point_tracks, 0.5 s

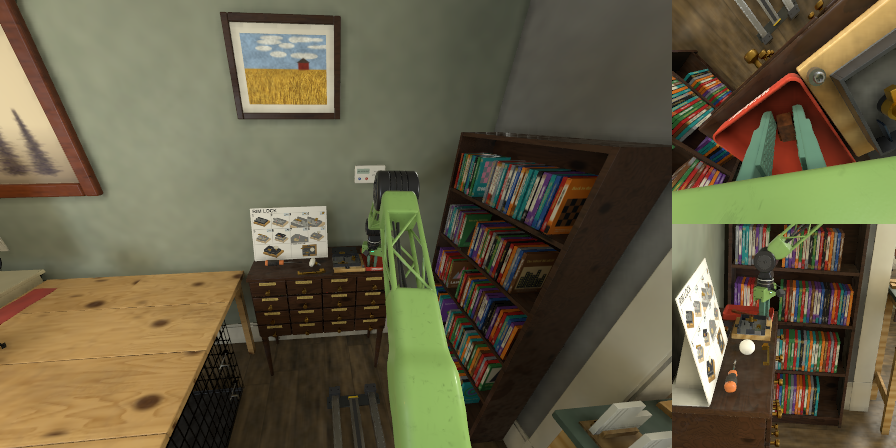R 197 234 1234, 0 91 42, -94 -14 30, 23. Camera 744, 0 -90 -43
0: (372.2, 246.7, 1.183)
1: (374.6, 266.3, 1.227)
2: (366.8, 264.7, 1.240)

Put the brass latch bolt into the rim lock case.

0: (372.3, 243.8, 1.176)
1: (375.3, 263.7, 1.219)
2: (366.2, 261.9, 1.234)
